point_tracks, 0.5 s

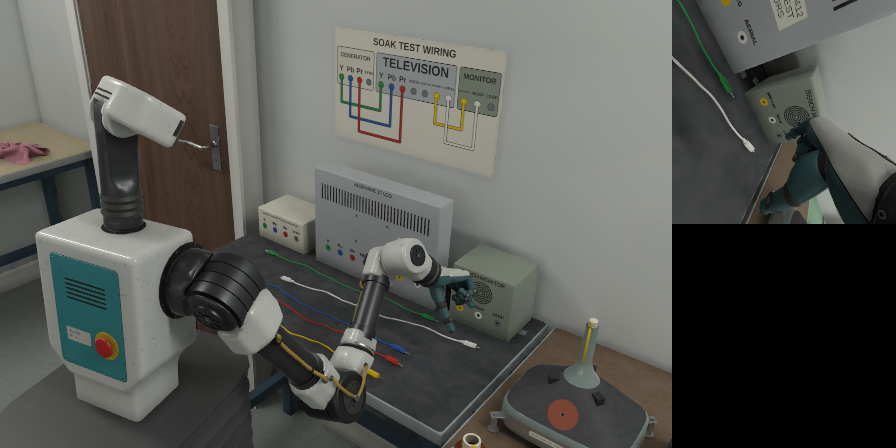R 276 200 1426, 46 88 14, 55 -40 73, 64, tips 15 -7 124, 15 99 125, 6 43 75, -10 40 68, -21 38 61. Base. Camera 1703, 0 -90 -44
0: (436.2, 266.4, 1.409)
1: (452.1, 323.3, 1.395)
2: (467.4, 304.1, 1.457)
3: (0.015, -0.007, 0.124)
4: (0.015, 0.099, 0.125)
5: (0.006, 0.043, 0.075)
6: (-0.010, 0.040, 0.068)
7: (-0.021, 0.038, 0.061)
base: (0.000, 0.000, 0.000)

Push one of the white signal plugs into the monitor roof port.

0: (443.6, 282.4, 1.454)
1: (462.0, 333.6, 1.453)
2: (470.7, 322.1, 1.490)
3: (0.016, 0.016, 0.107)
4: (0.017, 0.075, 0.108)
6: (-0.010, 0.040, 0.066)
7: (-0.021, 0.039, 0.059)
